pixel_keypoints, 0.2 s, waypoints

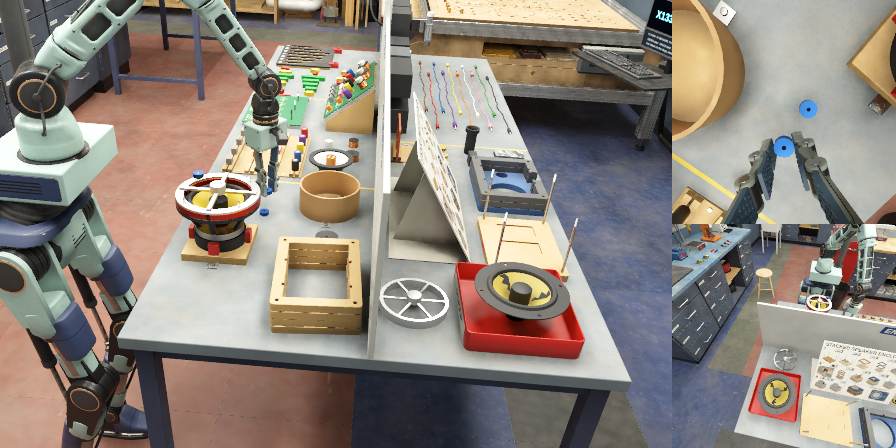R -179 -99 1618, -3 85 53, -65 39 -66, 23. Base. Camera 831, 4 -85 -53

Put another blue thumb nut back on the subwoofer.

R428335463429397465428406463 B500500500
